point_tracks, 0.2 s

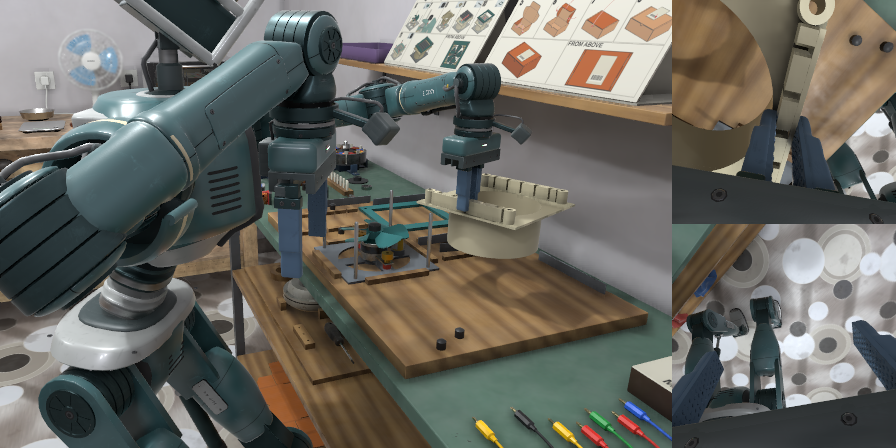R -33 22 648, -1 94 33, -18 32 -93, 110. L 233 -38 1058, -1 95 32, -73 21 -65, 15. Base. Camera 1333, 1 -95 -33
0: (303.4, 133.3, 0.609)
1: (317.2, 223.7, 0.709)
2: (289.6, 266.1, 0.588)
10: (471.8, 134.3, 1.020)
11: (460.3, 203.4, 1.047)
12: (471.8, 199.8, 1.070)
base: (0.000, 0.000, 0.000)

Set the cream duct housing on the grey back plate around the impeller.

0: (303.1, 134.1, 0.609)
1: (317.0, 224.4, 0.709)
2: (289.3, 267.0, 0.588)
10: (463.4, 115.2, 1.024)
11: (455.8, 184.0, 1.055)
12: (461.2, 181.7, 1.070)
